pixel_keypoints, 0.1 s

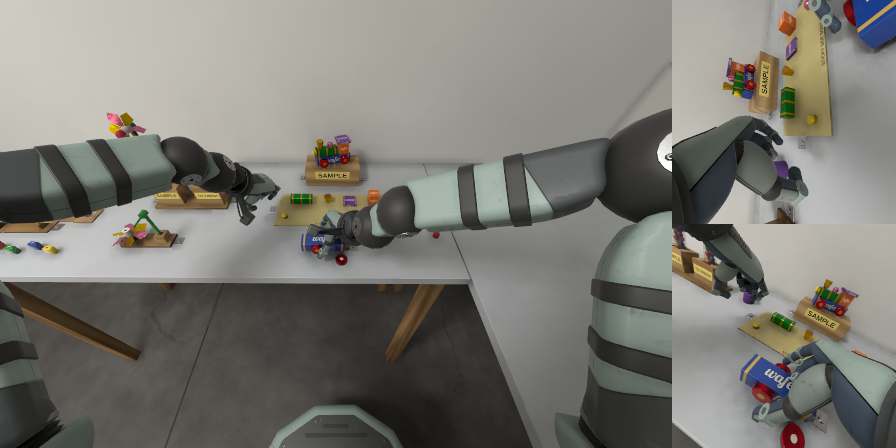R -34 37 565, -47 61 64, -3 -73 68, 45, tips 13 0 104, 13 79 105, 6 37 62, -8 34 55. L -188 -50 628, -26 49 83, -65 55 -53, 23, tips 14 -15 91, 13 -64 91, 6 -37 62, -8 -34 56. Base. Head 0 47. Camera 473, 0 -68 -73

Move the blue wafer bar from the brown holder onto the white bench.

R510471500484538504485509496t500505500i500497500m500500500r500500499 L427424500420475504431464497t500500500i500500500m500500500r500500500
